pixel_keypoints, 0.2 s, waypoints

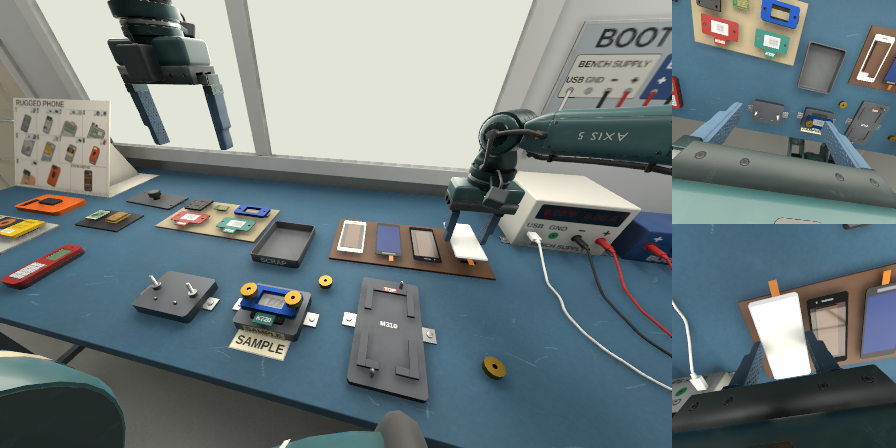R 271 26 471, 1 82 57, -98 -10 15, 57. L -228 -135 353, 0 82 57, 97 13 -19, 110. Base. Head 13 35. Camera 348, 0 -82 -57

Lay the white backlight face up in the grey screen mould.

R642434411640523422601516422 L321224500
